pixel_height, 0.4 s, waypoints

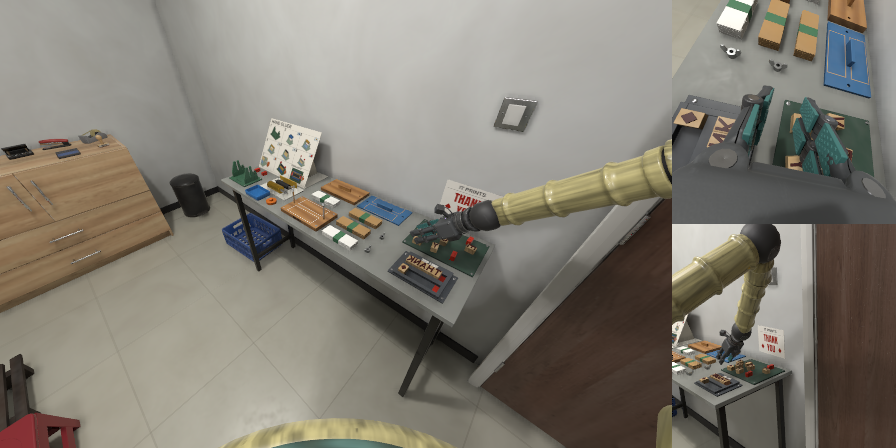R 305 558 664, -53 70 49, 68 0 73, 38. Base. Camera 640, 0 61 79, 100 0 0

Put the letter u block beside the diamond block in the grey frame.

R427224071505503504500 B500500500
